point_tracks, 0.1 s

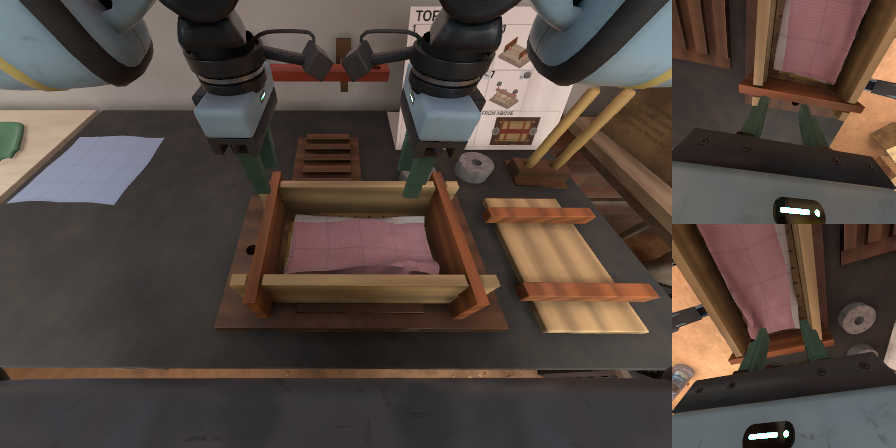R 103 -68 326, 0 58 81, 3 -81 58, 44. L -101 -74 332, 1 58 81, -4 81 -58, 42. Base. Head 0 55. Camera 407, 0 -57 -82
0: (439.5, 83.5, 0.229)
1: (411.8, 191.2, 0.308)
2: (404.8, 159.9, 0.345)
10: (234.7, 81.5, 0.234)
11: (260.0, 187.2, 0.314)
12: (269.2, 157.5, 0.350)
base: (0.000, 0.000, 0.000)
head: (-0.001, 0.959)

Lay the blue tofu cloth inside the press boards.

0: (438.8, 83.3, 0.228)
1: (411.4, 191.2, 0.307)
2: (404.4, 159.9, 0.344)
10: (233.6, 81.6, 0.234)
11: (259.3, 187.2, 0.314)
12: (268.5, 157.5, 0.350)
base: (0.002, 0.015, 0.000)
